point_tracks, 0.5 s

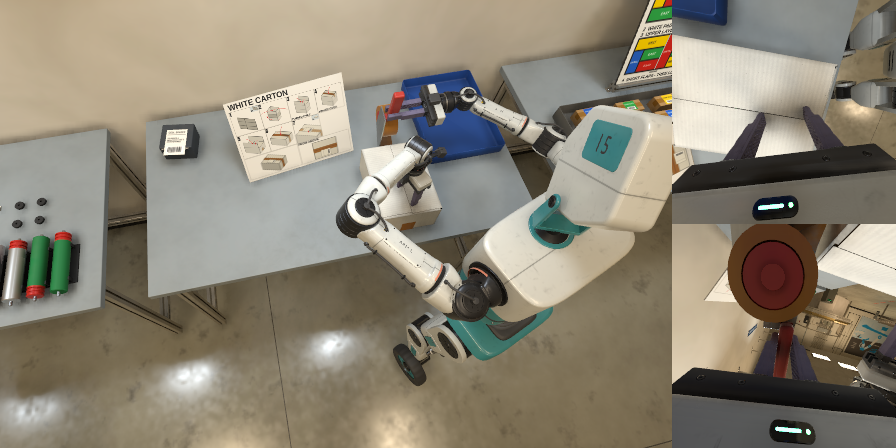R 176 -362 1265, -98 20 -7, 21 94 -27, 22. L 238 -103 1294, 5 38 92, 50 79 -36, 70. Base. Camera 1264, 1 -42 -91
0: (424.6, 105.4, 1.273)
1: (387.5, 106.4, 1.271)
2: (390.7, 117.4, 1.259)
10: (410.9, 174.2, 1.184)
11: (414.1, 202.5, 1.278)
12: (398.8, 182.1, 1.310)
base: (0.000, 0.000, 0.000)

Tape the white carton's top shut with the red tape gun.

0: (427.3, 101.9, 1.245)
1: (390.4, 105.9, 1.240)
2: (392.0, 111.3, 1.234)
10: (410.3, 175.5, 1.190)
11: (413.7, 203.5, 1.285)
12: (398.5, 183.2, 1.317)
